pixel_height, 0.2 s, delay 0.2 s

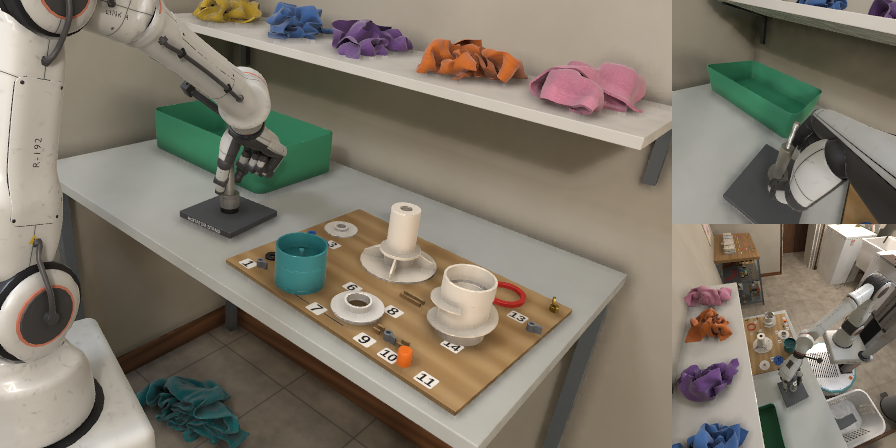R -185 482 1142, -33 93 18, 40 -3 91, 27, tips 22 33 177, 21 100 178, 9 64 90, -14 61 80, -31 59 72. Base. Camera 572, 4 44 90, 100 -8 0

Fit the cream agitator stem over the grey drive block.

R229145166490495481501t499499500i500500500m499498513r500497509l501496509
